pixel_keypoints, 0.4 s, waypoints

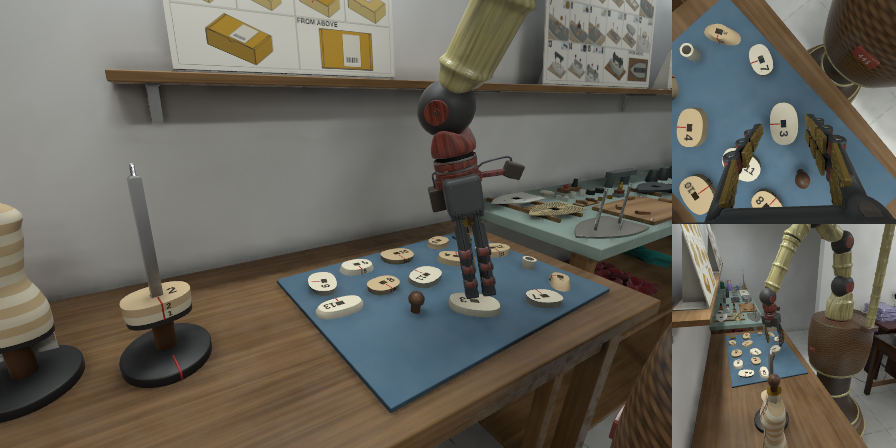R 235 85 591, 26 92 29, -15 34 -93, 69. Camera 355, 1 -94 -34

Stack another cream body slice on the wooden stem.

R625496515631573514642611516
